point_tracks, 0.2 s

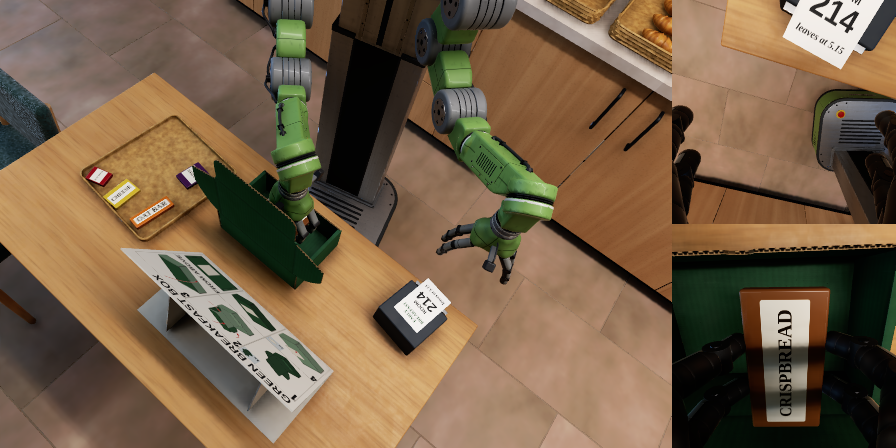R -106 -2 1092, -13 46 88, 76 62 -21, 52, tips 18 -33 147, 18 36 146, -18 35 146, -18 -33 146. L 305 75 1045, -12 47 88, -90 -42 9, 126, tips 18 74 147, 18 -74 147, -18 -74 147, -18 74 147. Base. Camera 1084, 12 -47 -88
0: (291.4, 195.5, 0.987)
1: (277.1, 212.3, 1.100)
2: (300.4, 231.8, 1.085)
3: (0.018, -0.033, 0.147)
4: (0.018, 0.036, 0.146)
5: (-0.018, 0.035, 0.146)
6: (-0.018, -0.033, 0.146)
10: (496.8, 232.8, 0.940)
11: (443.0, 243.3, 1.052)
12: (505.0, 271.5, 1.038)
13: (0.018, 0.074, 0.147)
14: (0.018, -0.074, 0.147)
15: (-0.018, -0.074, 0.147)
16: (-0.018, 0.074, 0.147)
base: (0.000, 0.000, 0.000)

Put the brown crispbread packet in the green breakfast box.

0: (292.5, 206.3, 1.015)
1: (281.1, 224.3, 1.126)
2: (299.3, 239.3, 1.113)
3: (0.018, -0.023, 0.145)
4: (0.018, 0.021, 0.144)
5: (-0.018, 0.021, 0.144)
6: (-0.018, -0.021, 0.144)
10: (496.6, 232.5, 0.940)
11: (442.8, 243.1, 1.052)
12: (504.8, 271.2, 1.038)
